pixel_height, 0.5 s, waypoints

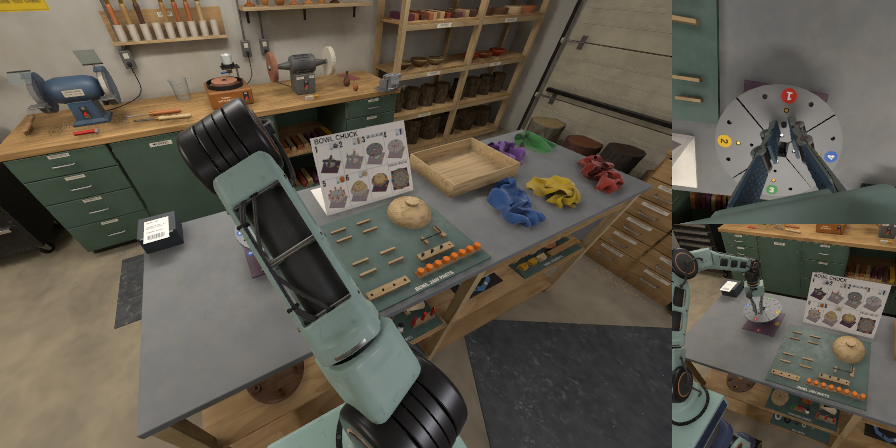R -195 583 603, -1 100 0, -64 0 -77, 18. Base. Camera 716, 0 68 73, 100 0 0

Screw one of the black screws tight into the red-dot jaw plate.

R272227135500393500500 B500500500
